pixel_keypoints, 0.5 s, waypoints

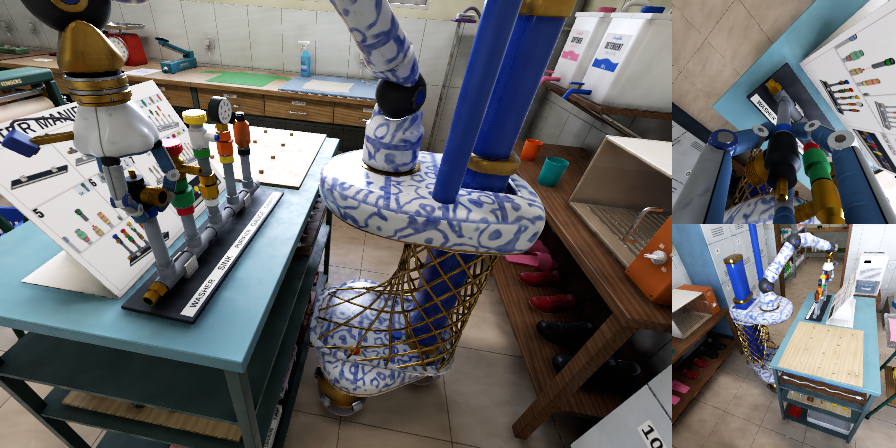R -280 -25 450, -4 81 58, -18 -58 80, 20, tips 0 -18 146, 15 9 146, -15 9 147. Base. Camera 1235, 6 -81 -58

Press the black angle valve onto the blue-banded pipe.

R276339486304471501309458475t500526485i472483478m531482476 B500500500
